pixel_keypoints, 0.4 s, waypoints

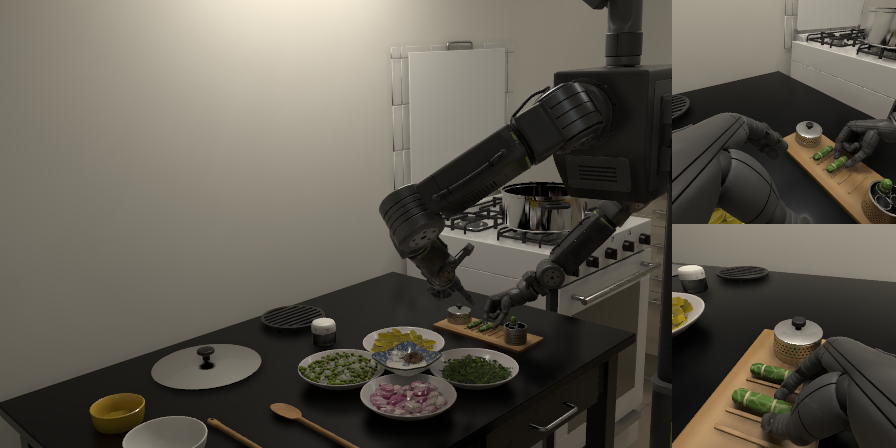R 404 262 1911, -44 87 -23, -67 -14 73, 5, tips 13 26 105, 13 52 105, 5 36 62, -8 34 55, -18 33 50. L 293 169 1726, 63 64 44, 42 19 -89, 72, tips 12 3 105, 20 -81 105, 5 -82 105, -8 -34 55, -18 -33 50. Base. Camera 728, -4 -97 -23

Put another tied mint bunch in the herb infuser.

R670584499655645501649643498t499507498i501490497m500500497r500500498l501500498 L593558500632612502612597498t500500500i500500500m500498500r500500500l500500500 B500500500
